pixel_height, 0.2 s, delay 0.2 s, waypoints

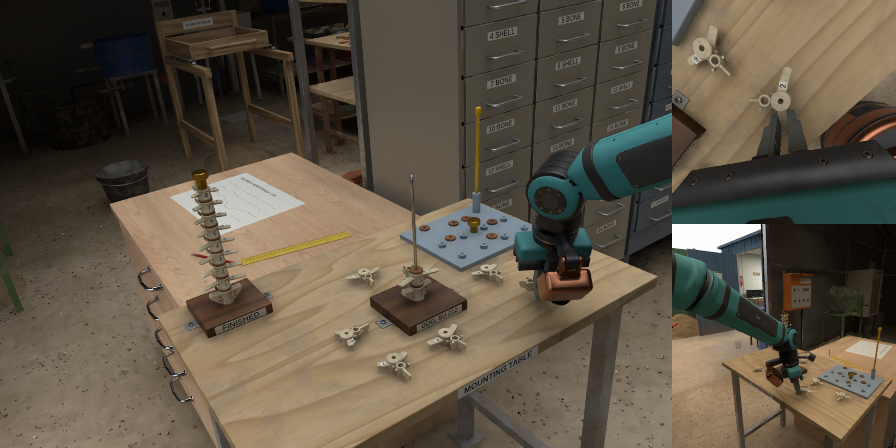R 304 572 848, 1 97 22, 100 0 -6, 11. Camera 605, -4 43 90, 99 10 0

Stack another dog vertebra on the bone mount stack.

R517242132500518500489
